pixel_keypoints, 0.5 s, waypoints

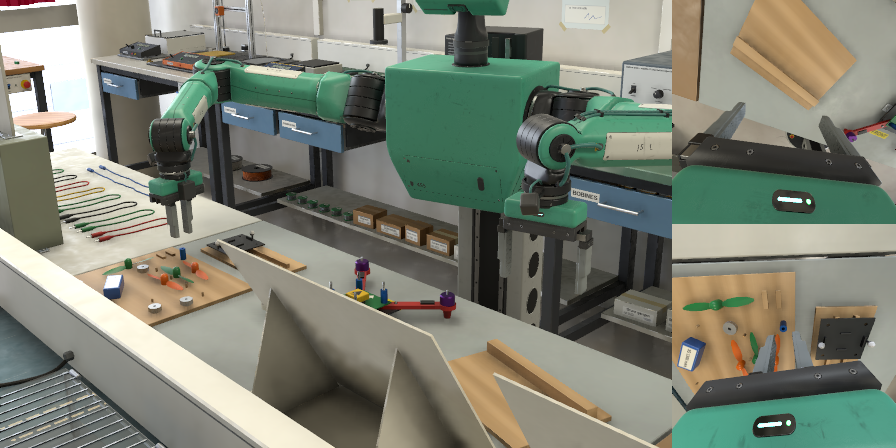R -334 12 1817, 4 94 33, 66 -28 70, 25. L 311 79 1271, 4 94 33, -79 -17 59, 110. Base. Camera 680, -4 -94 -33

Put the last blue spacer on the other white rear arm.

R342456509338538509354530508 L707464500 B500500500
